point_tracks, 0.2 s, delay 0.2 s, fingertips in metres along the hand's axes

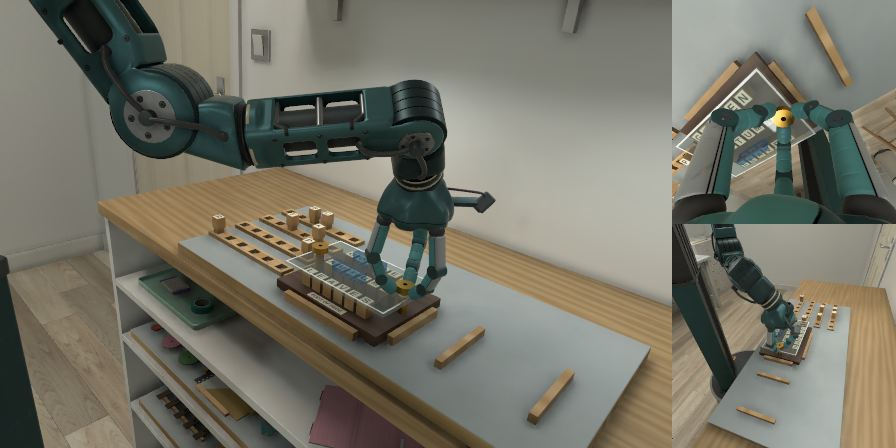R 95 81 659, -6 93 37, -41 32 -86, 21, tips 0 -19 152, 16 9 152, -17 10 153. Base. Camera 402, 6 -93 -37
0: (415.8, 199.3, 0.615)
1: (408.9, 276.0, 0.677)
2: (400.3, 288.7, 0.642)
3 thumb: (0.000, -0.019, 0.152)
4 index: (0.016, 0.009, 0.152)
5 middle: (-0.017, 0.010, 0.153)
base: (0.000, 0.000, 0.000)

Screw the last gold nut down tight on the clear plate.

0: (415.3, 198.3, 0.615)
1: (418.0, 279.8, 0.666)
2: (390.8, 282.7, 0.653)
3 thumb: (0.000, -0.020, 0.152)
5 middle: (-0.018, 0.010, 0.153)
